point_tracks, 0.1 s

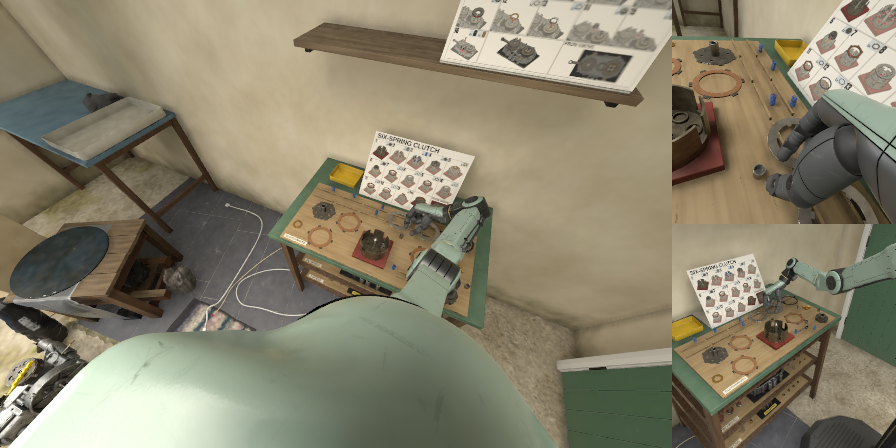R 311 19 939, -36 68 64, -40 -73 56, 9, tips 19 36 149, 21 76 150, 8 52 89, -13 49 80. Base. Camera 834, 0 -59 -81
0: (426.9, 206.8, 0.862)
1: (411.1, 230.2, 0.931)
2: (407.1, 225.1, 0.947)
3: (0.019, 0.036, 0.149)
4: (0.021, 0.076, 0.150)
5: (0.008, 0.052, 0.089)
6: (-0.013, 0.049, 0.080)
base: (0.000, 0.000, 0.000)

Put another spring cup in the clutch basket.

0: (426.0, 208.2, 0.865)
1: (410.2, 231.6, 0.932)
2: (406.2, 226.4, 0.949)
3: (0.020, 0.036, 0.149)
5: (0.007, 0.053, 0.089)
